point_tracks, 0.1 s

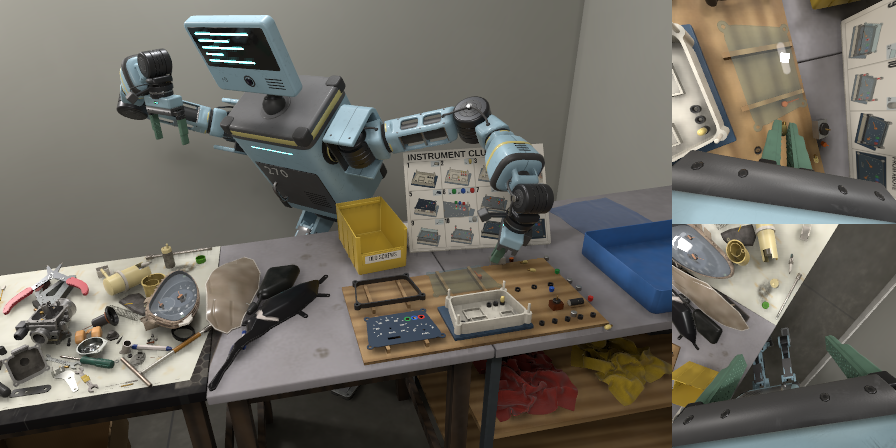R -475 -250 1468, 7 89 46, -81 -22 55, 110. L 411 82 1303, -16 67 73, 33 -66 68, 9. Base. Camera 792, -7 -89 -46
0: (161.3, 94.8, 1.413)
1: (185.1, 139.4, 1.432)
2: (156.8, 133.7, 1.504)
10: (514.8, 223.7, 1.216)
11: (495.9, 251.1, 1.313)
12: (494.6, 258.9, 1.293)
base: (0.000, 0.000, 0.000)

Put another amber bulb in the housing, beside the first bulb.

0: (161.3, 94.8, 1.414)
1: (185.1, 139.4, 1.432)
2: (156.8, 133.7, 1.504)
10: (502.8, 226.6, 1.196)
11: (494.5, 257.0, 1.288)
12: (494.9, 264.6, 1.270)
